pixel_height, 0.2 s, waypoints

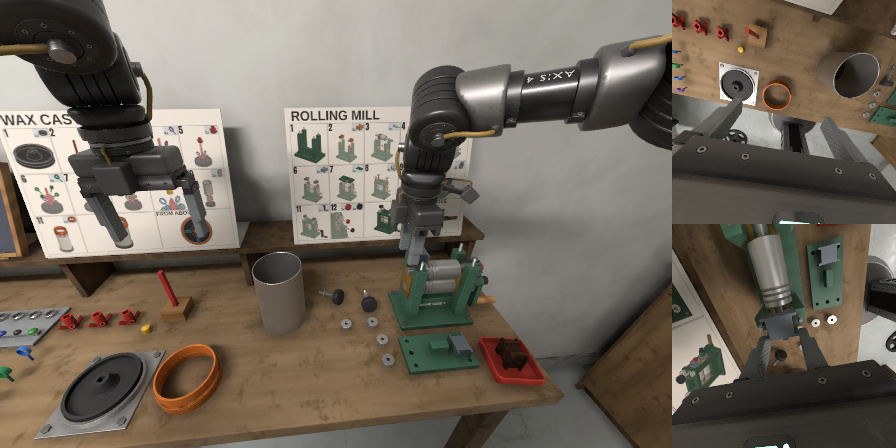R 150 315 411, 0 100 0, 10 0 -99, 41. L -268 206 322, 0 100 0, 100 0 10, 110. Base. Camera 498, 0 52 85, 100 0 0

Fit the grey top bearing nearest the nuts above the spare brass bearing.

R407253176500500500490 L159229293 B500500500
